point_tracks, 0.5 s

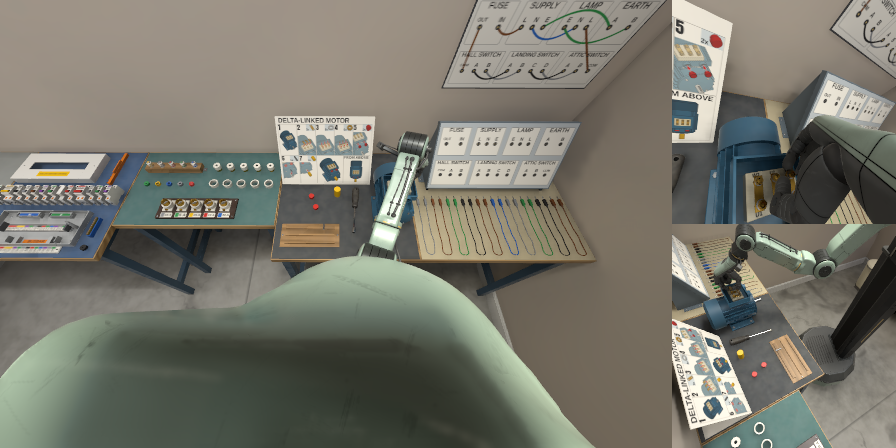R 252 -167 904, -10 57 81, 62 -60 50, 4, tips 22 39 129, 24 73 131, 8 52 89, -14 49 79. Base. Camera 914, 0 -48 -88
0: (412.2, 153.8, 0.806)
1: (399.4, 181.0, 0.898)
2: (402.4, 177.7, 0.910)
3: (0.022, 0.039, 0.129)
4: (0.024, 0.073, 0.131)
5: (0.008, 0.052, 0.089)
6: (-0.014, 0.049, 0.079)
base: (0.000, 0.000, 0.000)

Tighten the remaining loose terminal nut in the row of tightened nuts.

0: (412.7, 153.7, 0.806)
1: (402.1, 181.2, 0.898)
2: (403.0, 176.9, 0.911)
3: (0.021, 0.040, 0.128)
4: (0.024, 0.072, 0.131)
